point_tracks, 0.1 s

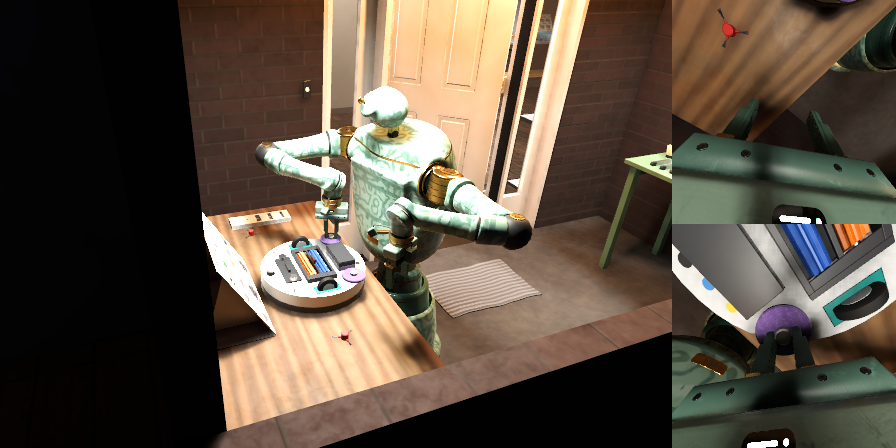R -18 38 1808, -3 88 48, -100 -5 3, 23. L 176 156 1467, -2 87 49, 62 -37 69, 68. Base. Camera 1022, 3 -87 -49
0: (330.9, 203.3, 1.751)
1: (336.0, 233.9, 1.807)
2: (324.0, 233.4, 1.808)
10: (399.7, 241.5, 1.408)
11: (404.2, 270.4, 1.497)
12: (387.8, 284.0, 1.436)
base: (0.000, 0.000, 0.000)

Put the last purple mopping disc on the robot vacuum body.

0: (330.1, 205.9, 1.756)
1: (334.1, 236.1, 1.813)
2: (324.9, 235.7, 1.814)
10: (399.7, 241.4, 1.408)
11: (404.3, 270.4, 1.497)
12: (387.8, 284.0, 1.436)
